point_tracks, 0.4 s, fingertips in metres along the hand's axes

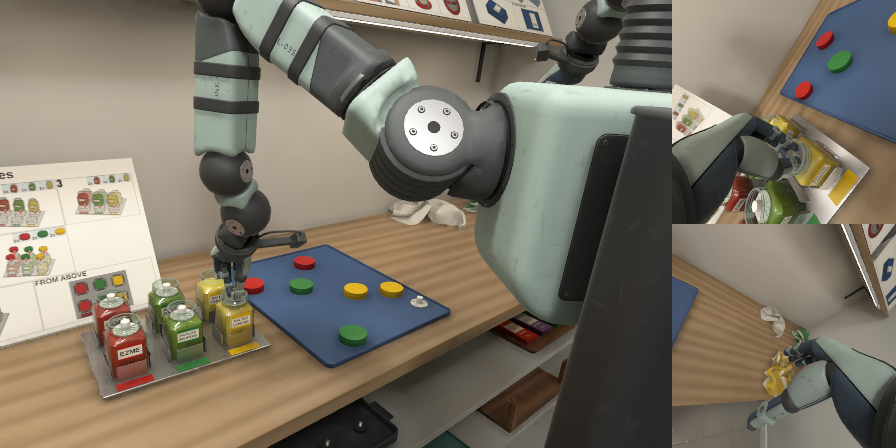R 391 -190 895, -7 94 33, -4 -33 94, 81, tips 13 -10 103, 18 89 104, 3 90 105, -11 90 102. L -172 116 807, -7 94 33, 45 32 -83, 5, tips 12 -29 104, 20 -45 106, 5 -47 105, -9 -37 47. Base. Camera 485, 7 -94 -33
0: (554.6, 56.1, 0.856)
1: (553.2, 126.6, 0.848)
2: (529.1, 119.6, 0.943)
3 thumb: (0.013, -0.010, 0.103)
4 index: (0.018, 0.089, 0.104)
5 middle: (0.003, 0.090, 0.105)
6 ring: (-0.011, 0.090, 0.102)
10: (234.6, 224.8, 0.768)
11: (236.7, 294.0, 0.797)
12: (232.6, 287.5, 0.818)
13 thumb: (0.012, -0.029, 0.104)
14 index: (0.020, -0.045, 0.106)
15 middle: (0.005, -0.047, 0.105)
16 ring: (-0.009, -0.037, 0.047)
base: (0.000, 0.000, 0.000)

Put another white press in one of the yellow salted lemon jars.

0: (554.4, 56.1, 0.856)
1: (553.0, 126.6, 0.848)
2: (529.0, 119.6, 0.943)
10: (234.2, 224.3, 0.768)
11: (236.4, 293.5, 0.796)
12: (232.4, 287.1, 0.817)
13 thumb: (0.012, -0.028, 0.105)
14 index: (0.020, -0.046, 0.106)
15 middle: (0.005, -0.048, 0.105)
